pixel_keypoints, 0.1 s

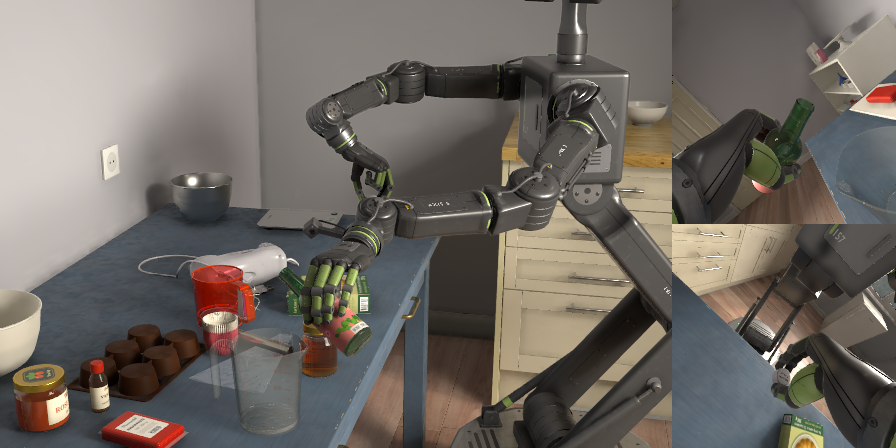R 82 -59 2142, 2 96 30, 100 0 -6, 19, tips 15 27 124, 24 61 125, 6 62 125, -10 43 56, -22 42 51. L -26 142 1393, -20 94 -28, 35 34 87, 32, tips 19 -18 124, 24 -62 125, 4 -68 125, -12 -72 121, -28 -67 109. Camera 753, -1 -96 -29

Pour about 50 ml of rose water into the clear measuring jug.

R534372497529448497540448498t502521494i498489496m500490496r500499500l500500500 L498508496486626492477616501t500456483i496523491m500513496r500505499l501502500
